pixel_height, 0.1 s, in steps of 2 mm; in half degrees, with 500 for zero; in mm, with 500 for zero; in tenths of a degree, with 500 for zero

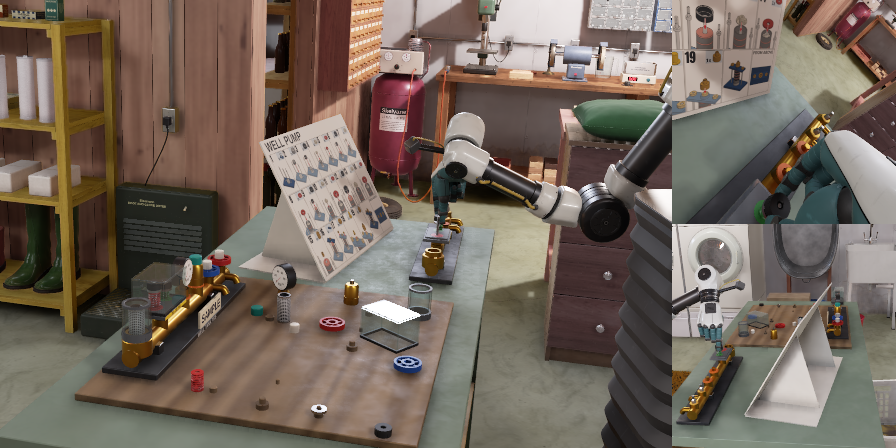R 246 492 1783, 0 100 -1, -7 1 100, 6, tips 14 32 124, 15 61 126, 6 45 62, -10 43 56, -22 41 51. Base. Camera 1482, 1 28 96, 100 -4 0

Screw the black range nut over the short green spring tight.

R439215495501493500501t499498500i500502500m500500500r500499500l501500500 B500500500
